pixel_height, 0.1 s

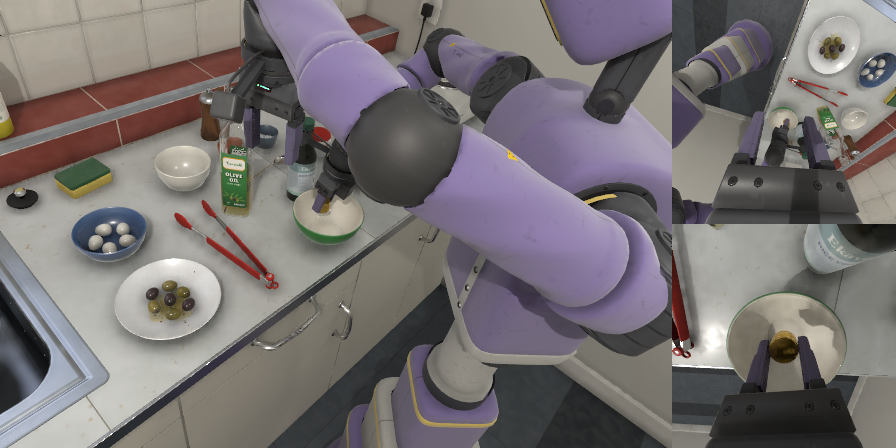R 60 622 732, -20 97 13, 55 0 84, 31. L -33 319 470, 1 100 0, -88 1 47, 44. Camera 706, 9 68 73, 99 -14 0

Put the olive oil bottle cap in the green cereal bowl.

R321208064500500500492
